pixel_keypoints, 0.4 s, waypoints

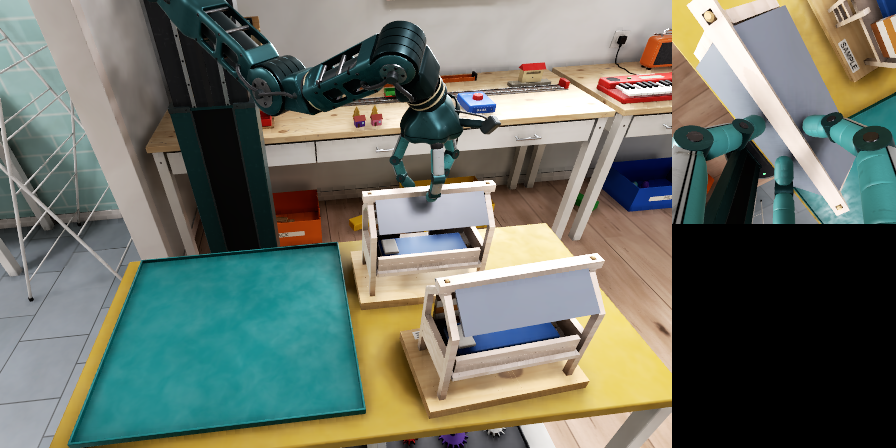R 160 -68 724, 7 83 56, -82 37 -44, 41, tips 0 -28 153, 25 14 152, -25 15 152. Base. Camera 619, -4 -79 -61

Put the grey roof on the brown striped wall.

R595313469607407478575428465t500488499i510506500m490506500 B500500500
